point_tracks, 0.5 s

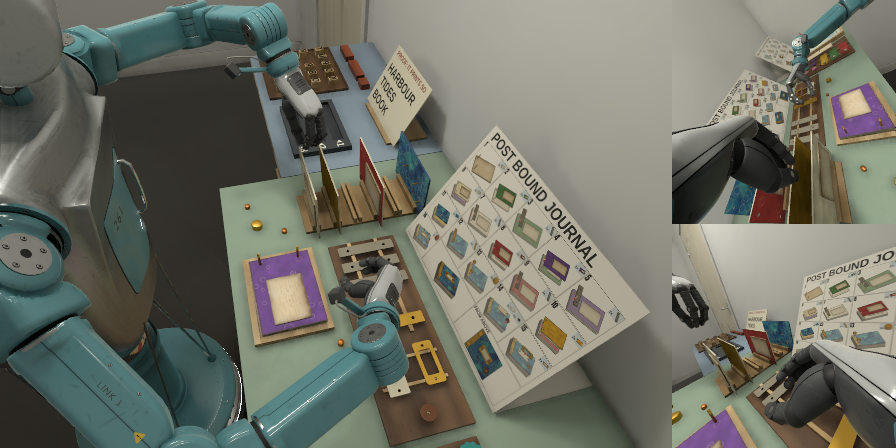R 37 91 833, -50 -10 86, 77 -51 39, 32, tips 15 23 124, 21 70 126, 4 70 125. L -64 -169 922, 0 67 74, -75 -49 44, 6, tips 15 -36 125, 21 -57 125, 4 -57 125. Base. Camera 781, 1 -67 -74
0: (395.7, 287.6, 0.730)
1: (344.5, 280.9, 0.823)
2: (365.9, 265.1, 0.843)
3: (0.015, 0.023, 0.124)
4: (0.021, 0.070, 0.126)
5: (0.004, 0.070, 0.125)
10: (300.0, 86.9, 0.832)
11: (298.6, 137.1, 0.927)
12: (307.8, 142.3, 0.916)
13: (0.015, -0.036, 0.125)
14: (0.021, -0.057, 0.125)
15: (0.004, -0.057, 0.125)
base: (0.000, 0.000, 0.000)

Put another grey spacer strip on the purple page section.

0: (399.7, 248.3, 0.762)
1: (366.1, 283.6, 0.849)
2: (372.0, 259.5, 0.875)
4: (0.021, 0.071, 0.126)
10: (300.0, 86.8, 0.833)
11: (298.5, 137.0, 0.927)
12: (307.8, 142.3, 0.916)
15: (0.004, -0.058, 0.125)
